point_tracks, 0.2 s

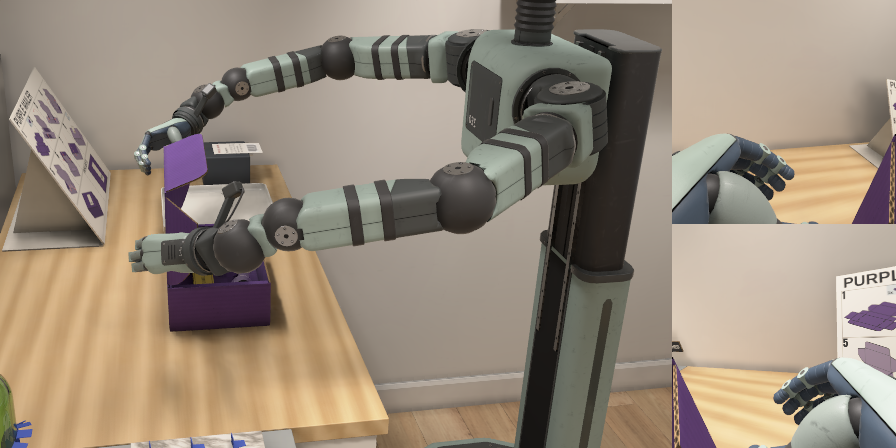R -331 -116 1662, 15 79 -59, -98 3 -21, 40, tips 13 14 105, 17 66 105, 3 66 105, -11 66 102. L -253 40 1294, -19 12 97, 98 -2 19, 40, tips 13 -13 104, 17 -66 105, 3 -65 105, -10 -66 102. Base. Camera 1530, 3 -92 -39
0: (159.2, 116.3, 1.733)
1: (177.0, 161.6, 1.668)
2: (145.0, 162.0, 1.656)
3: (0.013, 0.014, 0.105)
4: (0.017, 0.066, 0.105)
5: (0.003, 0.066, 0.105)
6: (-0.011, 0.066, 0.102)
10: (163.7, 242.0, 1.177)
11: (184.4, 249.6, 1.300)
12: (143.2, 250.7, 1.289)
13: (0.013, -0.013, 0.104)
14: (0.017, -0.066, 0.105)
15: (0.003, -0.065, 0.105)
16: (-0.010, -0.066, 0.102)
base: (0.000, 0.000, 0.000)

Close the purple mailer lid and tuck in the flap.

0: (158.3, 117.1, 1.733)
1: (176.2, 162.4, 1.668)
2: (144.1, 162.9, 1.656)
3: (0.013, 0.014, 0.104)
4: (0.017, 0.067, 0.106)
10: (162.1, 242.8, 1.178)
11: (183.0, 250.3, 1.300)
12: (141.8, 251.5, 1.289)
15: (0.003, -0.066, 0.105)
